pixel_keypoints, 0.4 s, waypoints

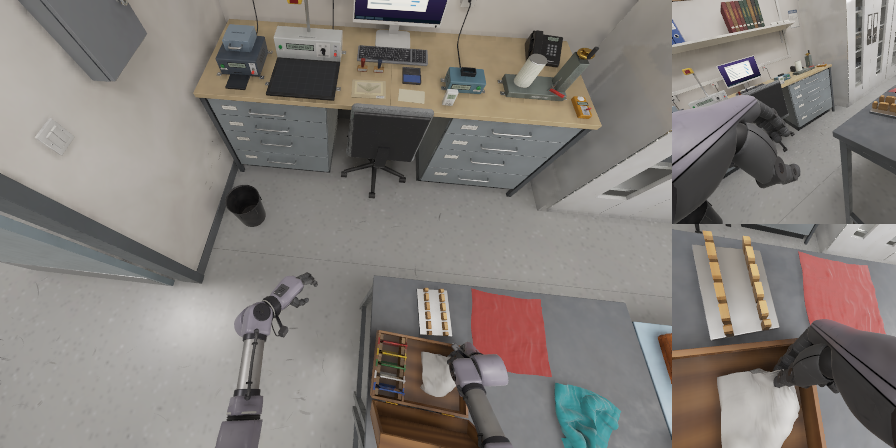R 399 467 897, -36 63 69, 69 -31 65, 0, tips 13 38 126, 21 53 126, 5 51 126, -12 43 56, -28 40 51. L -89 228 870, 46 27 84, -39 92 -8, 43, tips 15 -18 124, 23 -76 125, 5 -76 125, -11 -40 66, -27 -37 59. Base. Camera 1866, 0 -41 -91

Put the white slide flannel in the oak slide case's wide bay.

R639684499611705495615696503t503519494i499493497m500496496r500499502l500499502 L450596500468615500477585501t500500500i500500500m500500500r500500500l500500500 B500500500
